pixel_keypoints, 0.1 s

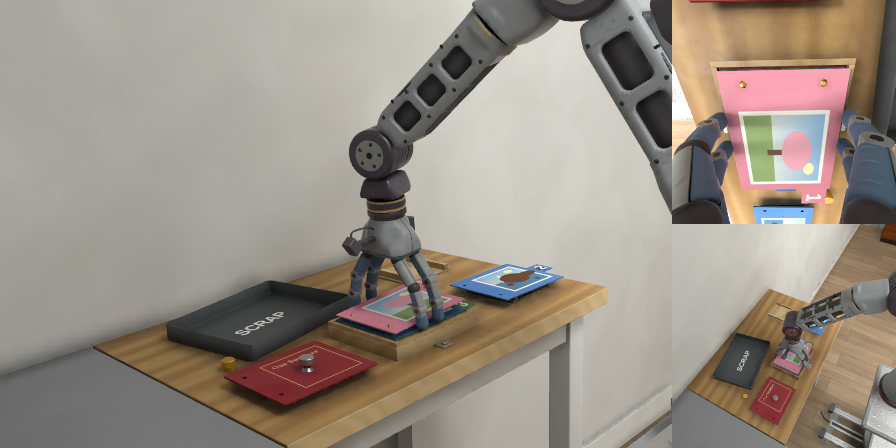R 94 129 1309, 10 95 28, -68 -14 72, 125, tips 19 -70 147, 18 71 147, -18 71 147, -18 -70 147. Base. Camera 492, -6 -97 -24

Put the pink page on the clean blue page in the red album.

R552517501589637506529612497t500503501i500495501m500495502r500505502 B500500500
